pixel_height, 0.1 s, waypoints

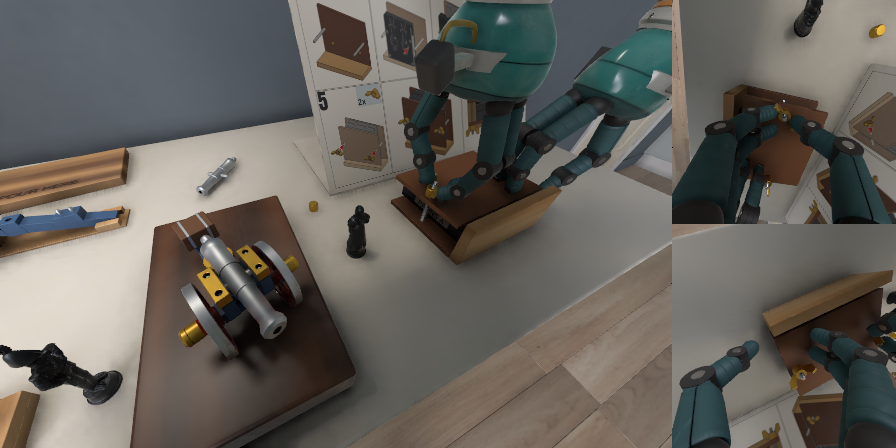R 245 173 251, -30 95 -4, -94 -30 -18, 56, tips 0 -37 145, 12 37 147, -12 36 147. L 118 155 228, 0 100 1, -61 -1 79, 13, tips 0 16 146, 12 -15 147, -12 -14 146. Base. Head 15 45. Camera 226, 0 71 71, 100 0 0

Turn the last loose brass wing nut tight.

R526191036499501495485t500500500i500493501m500493500 L442179070500573501499t500499499i500500499m500500500 B500500500 E501500
